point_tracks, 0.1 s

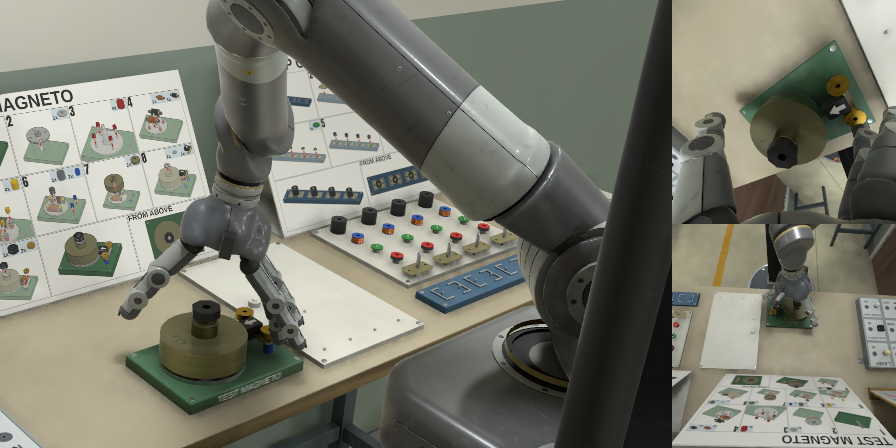R -174 123 1451, -27 89 37, 96 22 19, 152, tips 0 -93 176, 30 125 157, 0 104 172, -30 124 157. Camera 778, 11 -91 -40
0: (223.3, 236.2, 1.407)
1: (135.4, 304.4, 1.435)
2: (265.6, 331.1, 1.468)
3: (0.000, -0.093, 0.176)
4: (0.030, 0.125, 0.157)
5: (0.000, 0.104, 0.172)
6: (-0.030, 0.124, 0.157)

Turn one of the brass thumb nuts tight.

0: (213.3, 228.5, 1.399)
1: (126.5, 297.4, 1.426)
2: (253.2, 323.2, 1.462)
3: (0.000, -0.092, 0.176)
5: (0.000, 0.076, 0.183)
6: (-0.030, 0.124, 0.158)
